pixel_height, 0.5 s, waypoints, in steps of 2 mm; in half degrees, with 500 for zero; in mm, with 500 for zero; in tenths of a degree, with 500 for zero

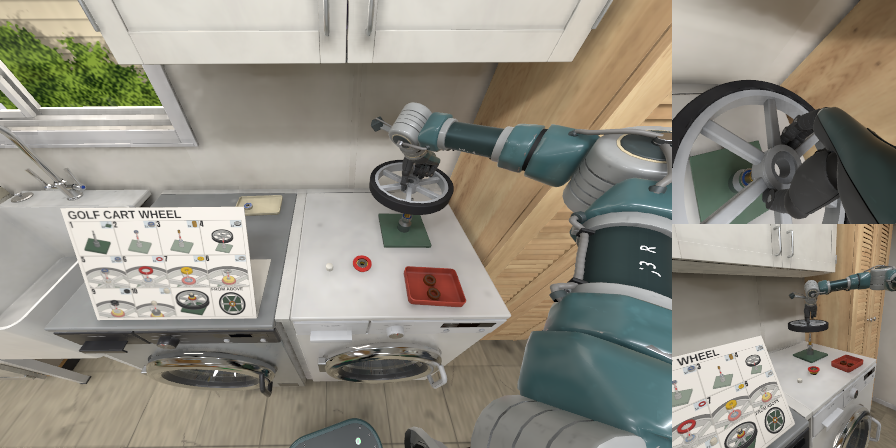R 223 387 562, 0 100 0, 73 0 69, 51, tips 15 15 124, 23 79 126, 7 81 125, -10 43 56, -22 42 51. Base. Camera 1453, 0 71 71, 100 0 0

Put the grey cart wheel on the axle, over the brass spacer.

R414188519500502500485t501522496i500489499m499489498r500499501l500500500 B500500500
